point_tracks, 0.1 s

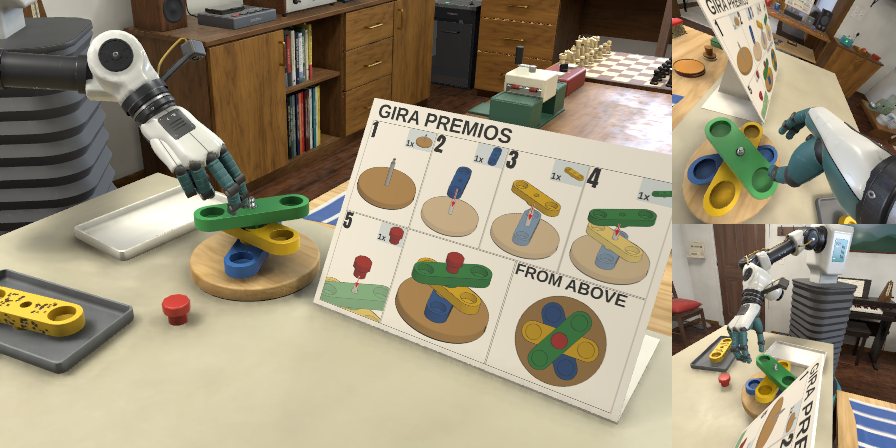R -159 -39 977, 25 79 57, 67 28 -68, 52, tips 15 14 124, 24 81 126, 7 80 125, -10 40 66, -21 39 60. Base. Camera 544, 0 -90 -44
0: (189.3, 120.3, 0.909)
1: (206.5, 188.8, 1.001)
2: (235.5, 202.0, 0.952)
3: (0.015, 0.014, 0.124)
4: (0.024, 0.081, 0.126)
5: (0.007, 0.080, 0.125)
6: (-0.010, 0.040, 0.066)
7: (-0.021, 0.039, 0.060)
base: (0.000, 0.000, 0.000)

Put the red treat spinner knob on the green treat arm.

0: (179.8, 131.2, 0.892)
1: (189.3, 203.7, 0.979)
2: (224.4, 214.9, 0.937)
5: (0.007, 0.081, 0.125)
